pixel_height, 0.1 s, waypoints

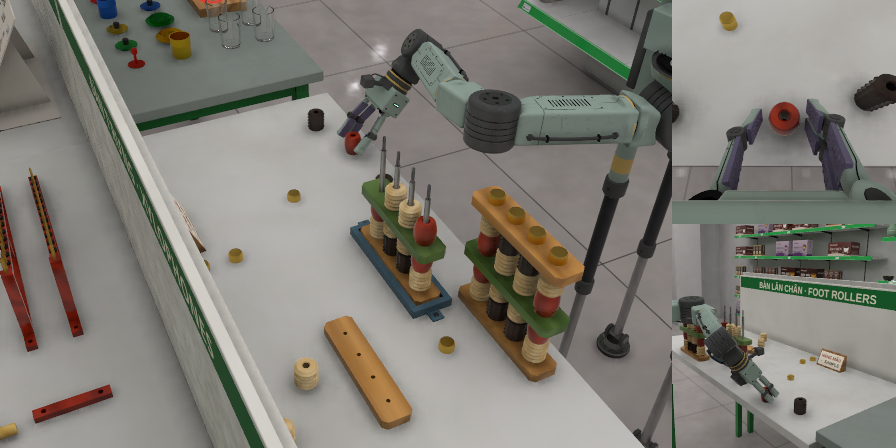R 45 988 1473, -59 76 -27, -43 0 91, 55. Base. Camera 1021, 0 64 77, 100 0 0

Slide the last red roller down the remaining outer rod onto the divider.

R354138034500501500460 B500501500
